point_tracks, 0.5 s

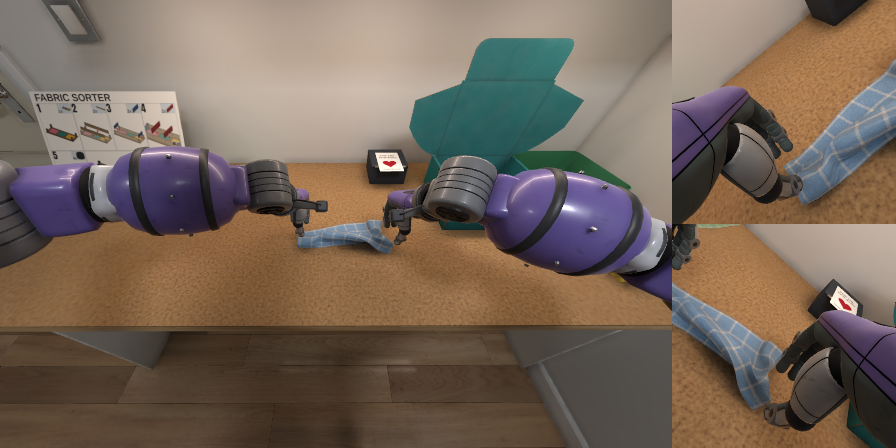R 131 16 507, -1 69 73, -17 -72 67, 36, tips 15 22 124, 21 73 125, 4 72 125, -13 73 122. L -83 4 556, 0 69 72, -5 72 -69, 28, tips 15 -26 124, 21 -69 125, 4 -70 125, -12 -68 122. Base. Head 0 46. Camera 463, 0 -70 -72
0: (405.4, 187.7, 0.420)
1: (397.4, 239.6, 0.488)
2: (388.9, 221.3, 0.526)
3: (0.015, 0.022, 0.124)
4: (0.021, 0.073, 0.125)
5: (0.004, 0.072, 0.125)
6: (-0.013, 0.073, 0.122)
10: (295.2, 185.6, 0.469)
11: (299.9, 232.0, 0.540)
12: (302.9, 217.9, 0.573)
13: (0.015, -0.026, 0.124)
14: (0.021, -0.069, 0.125)
15: (0.004, -0.070, 0.125)
16: (-0.012, -0.068, 0.122)
base: (0.000, 0.000, 0.000)
head: (0.000, 0.801)

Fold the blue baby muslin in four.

0: (405.5, 187.6, 0.419)
1: (397.4, 239.5, 0.488)
2: (388.9, 221.3, 0.525)
3: (0.015, 0.021, 0.124)
10: (303.9, 198.9, 0.498)
11: (307.8, 241.2, 0.569)
12: (309.3, 227.5, 0.602)
13: (0.015, -0.025, 0.124)
14: (0.021, -0.068, 0.125)
15: (0.004, -0.068, 0.125)
head: (0.000, 0.804)
